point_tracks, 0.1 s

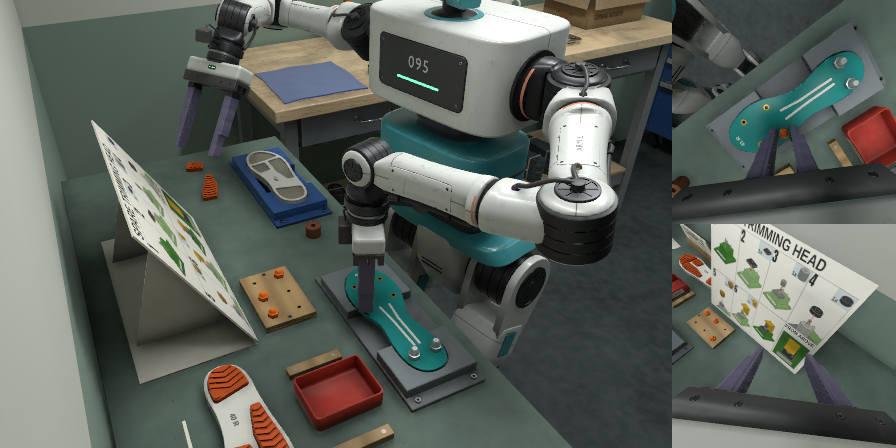R -270 -153 1154, -29 96 5, -85 -28 44, 76. L 50 125 999, 1 83 55, 0 55 -83, 25. Base. Camera 702, -1 -83 -55
0: (214.2, 85.9, 1.148)
1: (215.8, 150.8, 1.133)
2: (178.9, 139.7, 1.175)
10: (365.7, 239.1, 0.933)
11: (365.1, 305.9, 0.981)
12: (364.0, 288.5, 1.018)
base: (0.000, 0.000, 0.000)

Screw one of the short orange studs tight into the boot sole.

0: (214.2, 85.8, 1.148)
1: (215.8, 150.7, 1.133)
2: (178.8, 139.6, 1.175)
10: (365.8, 239.5, 0.932)
11: (371.6, 305.0, 0.983)
12: (357.8, 290.0, 1.015)
